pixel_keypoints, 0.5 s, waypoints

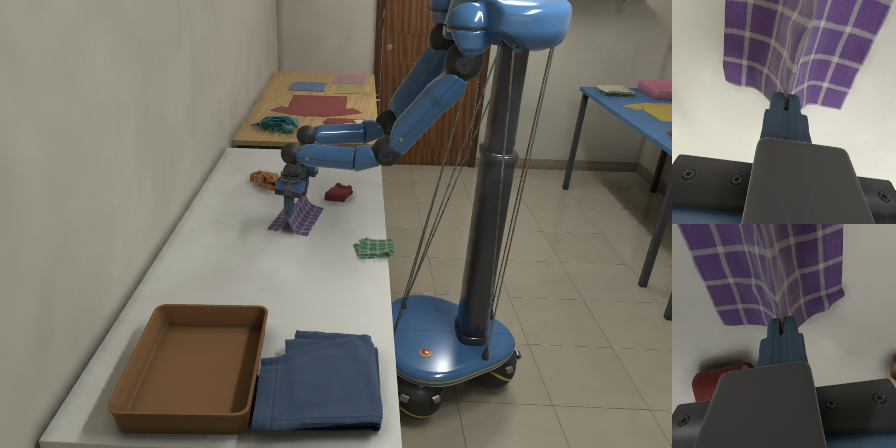R -125 -128 2180, -8 88 47, -97 -17 15, 2. L -168 -40 2006, -9 88 47, 98 17 -14, 2. Base. Camera 950, 2 -89 -45

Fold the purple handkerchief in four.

R477385489477430490469426493 L452411494452459495444455498 B500500500
